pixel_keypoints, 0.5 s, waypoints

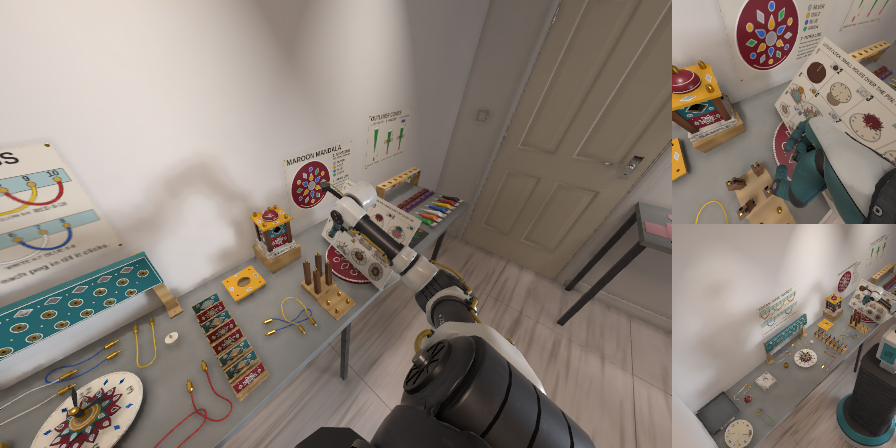R -16 34 787, -45 79 42, 17 -38 91, 11, tips 17 28 106, 17 66 108, 6 43 75, -10 40 66, -21 39 59. Base. Head -45 35. Camera 717, 0 -81 -58

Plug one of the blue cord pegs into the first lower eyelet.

R510471500494517493495509506t500500501i500500500m500500500r500500499l500500500 B495580499
